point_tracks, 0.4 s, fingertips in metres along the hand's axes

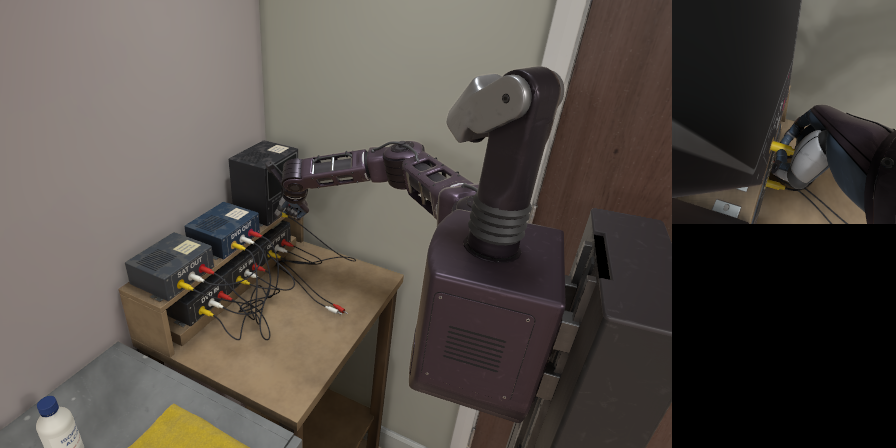R -149 -20 1309, -58 66 49, 55 -12 82, 0, tips 14 30 91, 15 47 92, 6 38 53, -8 36 47, -19 35 43. Base. Camera 1619, 3 -86 -51
0: (304.2, 184.8, 1.251)
1: (277.4, 216.2, 1.301)
2: (282.2, 215.3, 1.317)
3 thumb: (0.014, 0.030, 0.091)
4 index: (0.015, 0.047, 0.092)
5 middle: (0.006, 0.038, 0.053)
6 ring: (-0.008, 0.036, 0.047)
7 little: (-0.019, 0.035, 0.043)
base: (0.000, 0.000, 0.000)

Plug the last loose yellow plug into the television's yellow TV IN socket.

0: (304.0, 184.7, 1.251)
1: (276.2, 216.1, 1.298)
2: (283.0, 215.0, 1.321)
3 thumb: (0.013, 0.023, 0.091)
4 index: (0.015, 0.054, 0.092)
5 middle: (0.006, 0.037, 0.054)
6 ring: (-0.009, 0.036, 0.047)
7 little: (-0.018, 0.035, 0.043)
